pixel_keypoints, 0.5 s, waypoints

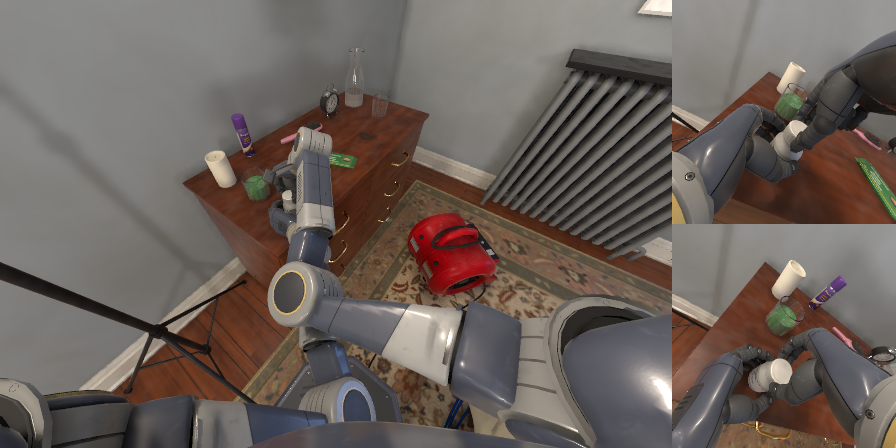R -143 -89 678, -1 62 78, -71 -55 43, 35, tips 16 19 125, 24 69 126, 5 69 125, -10 42 56, -22 41 51. L -142 -59 706, 11 -47 88, 99 11 -7, 45, tips 15 -17 124, 21 -76 125, 4 -77 125, -12 -74 122, -27 -73 110. Camera 577, 0 -62 -79

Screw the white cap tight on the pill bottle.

R445405501456460505449449496t503534490i498482495m500486495r500500500l501500500 L441497500462471501446469499t499467491i499517497m500510498r500505499l500500500
